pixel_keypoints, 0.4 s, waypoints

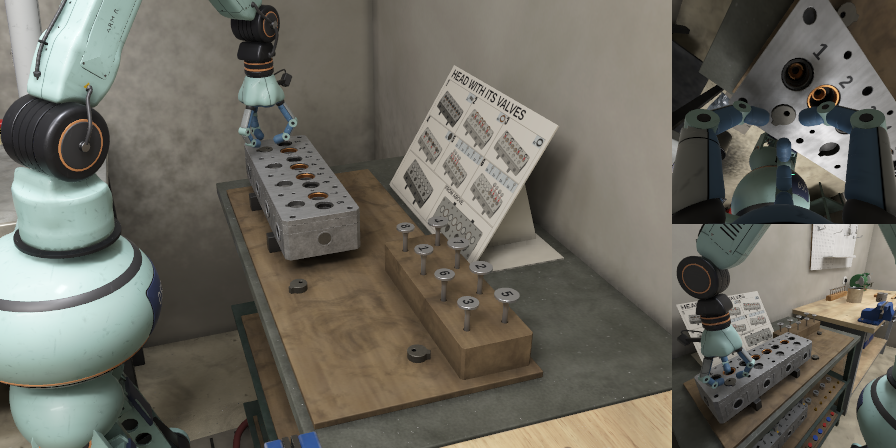R -151 -173 1539, 3 89 45, 47 39 -80, 36, tips 0 -26 133, 23 13 133, -23 13 133. Base. Camera 681, -4 -89 -45

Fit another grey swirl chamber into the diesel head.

R447275503444351504459364501t500496500i503503500m497503500 B499500500
